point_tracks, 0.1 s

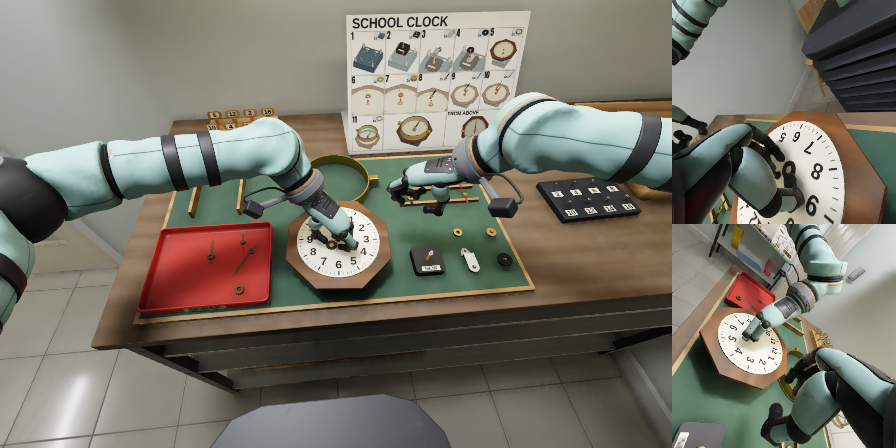R 131 -27 498, -2 58 81, -91 -35 23, 18, tips 14 19 90, 14 61 91, 5 36 62. L -6 38 535, 0 59 81, -91 -34 24, 9, tips 15 -24 90, 15 -57 91, 5 -36 62. Base. Head -5 46. Camera 521, 1 -58 -81
0: (432.7, 152.0, 0.401)
1: (423.2, 211.0, 0.494)
2: (401.7, 203.4, 0.503)
3: (0.014, 0.019, 0.090)
4: (0.014, 0.061, 0.091)
5: (0.005, 0.036, 0.062)
10: (331.2, 201.5, 0.438)
11: (324.3, 241.3, 0.538)
12: (339.0, 247.1, 0.531)
13: (0.015, -0.024, 0.090)
14: (0.015, -0.057, 0.091)
15: (0.005, -0.036, 0.062)
base: (0.000, 0.000, 0.000)
head: (-0.086, 0.801)

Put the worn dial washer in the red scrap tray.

0: (432.7, 152.0, 0.401)
1: (423.4, 210.9, 0.494)
2: (401.8, 203.4, 0.503)
3: (0.014, 0.018, 0.090)
10: (331.0, 202.0, 0.439)
11: (324.5, 241.8, 0.540)
12: (338.2, 247.2, 0.533)
13: (0.014, -0.026, 0.090)
14: (0.014, -0.058, 0.091)
